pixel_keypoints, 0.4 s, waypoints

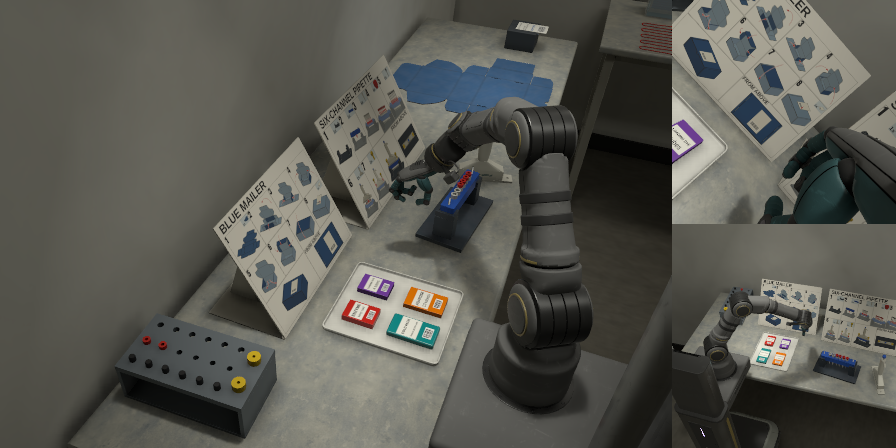R 164 -45 1370, 4 80 59, -93 -19 32, 12, tips 15 22 91, 14 56 91, 5 36 62. Base. Camera 991, 2 -78 -63

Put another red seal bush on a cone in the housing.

R516443420531518423512516424t500500500i500500500m500500500 B500500500
